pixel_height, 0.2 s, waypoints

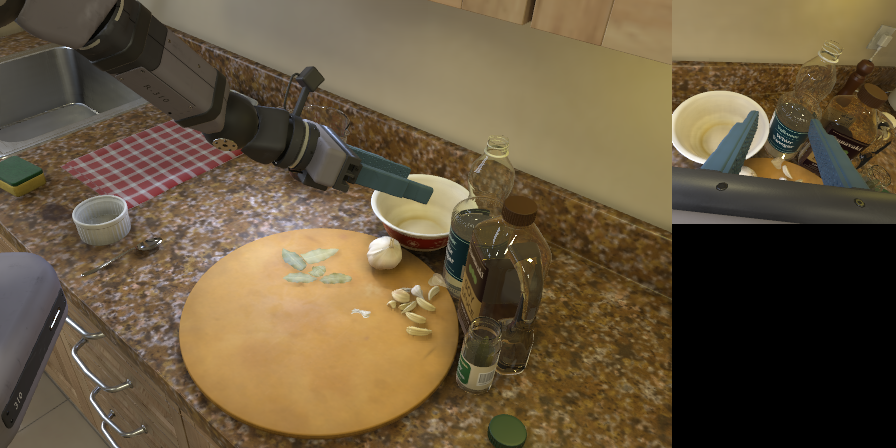R 110 469 706, 87 45 19, 30 -17 -94, 65. Camera 655, 1 61 79, 100 -1 0

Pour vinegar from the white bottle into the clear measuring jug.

R415182188509515491500
